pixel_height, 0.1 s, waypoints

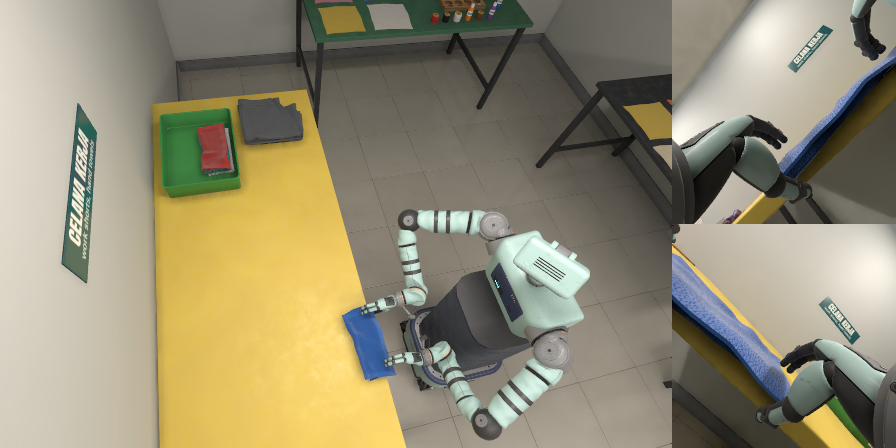R 267 1521 472, -63 77 -15, -75 -64 -18, 60, tips 13 3 104, 18 76 105, 3 76 105. L 342 1522 282, -80 57 -18, 56 82 13, 60, tips 13 -3 105, 17 -75 105, 3 -76 105. Base. Camera 1532, 8 87 49, 100 -9 0

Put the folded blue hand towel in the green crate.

R367312006500500499500t500500500i499499501m500500500 L387362010501499500501t500500500i500500500m500500500 B500500500
